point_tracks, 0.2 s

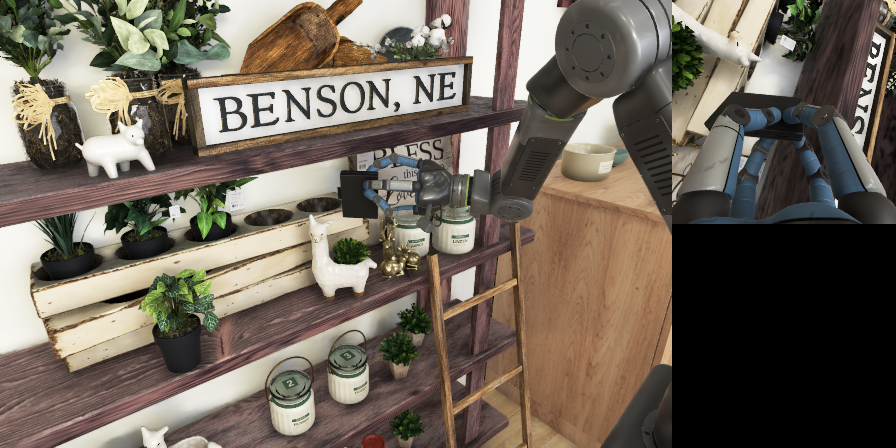R 67 -76 856, -95 -10 29, 8 -99 -6, 20, tips 0 -16 145, 13 -3 144, -3 20 145, -22 -1 144. Camera 1296, -4 -92 -38
0: (434.6, 187.5, 0.820)
1: (369.5, 193.4, 0.857)
2: (371.4, 172.2, 0.854)
3: (0.000, -0.016, 0.145)
4: (0.013, -0.003, 0.144)
5: (-0.003, 0.020, 0.145)
6: (-0.022, -0.001, 0.144)

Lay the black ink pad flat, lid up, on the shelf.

0: (434.2, 190.2, 0.794)
1: (368.5, 192.0, 0.837)
2: (369.0, 178.5, 0.831)
3: (-0.001, 0.002, 0.134)
4: (-0.004, 0.014, 0.133)
5: (0.001, -0.012, 0.125)
6: (0.000, -0.005, 0.133)
